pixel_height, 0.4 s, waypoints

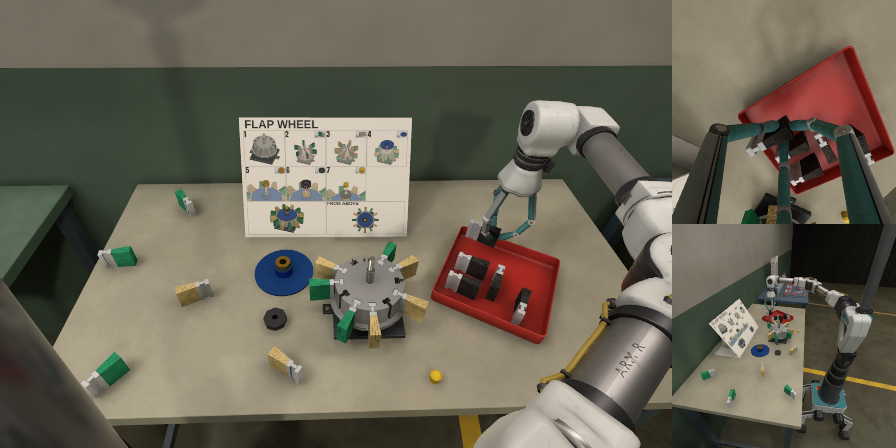R 378 661 657, -3 100 2, 0 2 -100, 16, tips 0 -15 198, 12 7 198, -12 7 199. Base. Camera 752, 1 69 72, 100 -1 0

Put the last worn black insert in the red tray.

R491238071499499500485t500515495i482490493m520485491 B500500500
